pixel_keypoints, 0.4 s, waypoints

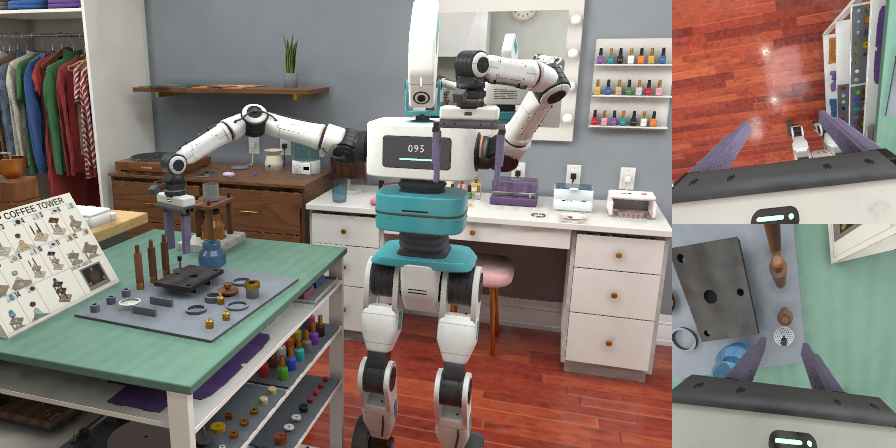R -484 71 1973, 0 97 25, -77 -16 61, 66. L 305 -107 1500, 0 97 25, -95 -8 32, 128. Base. Camera 654, 0 -97 -25

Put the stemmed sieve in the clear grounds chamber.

R342490503349549508339544498 L631354500 B500500500
